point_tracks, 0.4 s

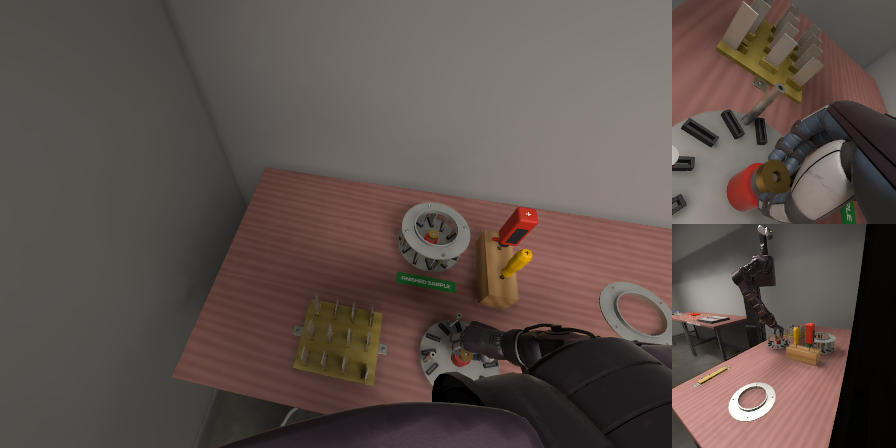R 283 282 682, -1 55 84, -89 -39 25, 21, tips 11 18 104, 20 53 105, 5 52 104, -8 34 54, -18 33 49. Base. Head -14 56. Camera 797, 0 -55 -83
0: (486.8, 338.5, 0.581)
1: (473.5, 356.2, 0.676)
2: (454.9, 347.0, 0.687)
3: (0.011, 0.018, 0.104)
4: (0.020, 0.053, 0.105)
5: (0.005, 0.052, 0.104)
6: (-0.008, 0.034, 0.054)
7: (-0.018, 0.033, 0.049)
base: (0.000, 0.000, 0.000)
head: (-0.236, 0.986)

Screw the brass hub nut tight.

0: (488.1, 340.3, 0.579)
1: (467.4, 358.8, 0.673)
2: (463.5, 347.0, 0.686)
3: (0.015, 0.040, 0.098)
4: (0.019, 0.044, 0.101)
5: (0.005, 0.043, 0.101)
6: (-0.008, 0.033, 0.051)
7: (-0.017, 0.033, 0.047)
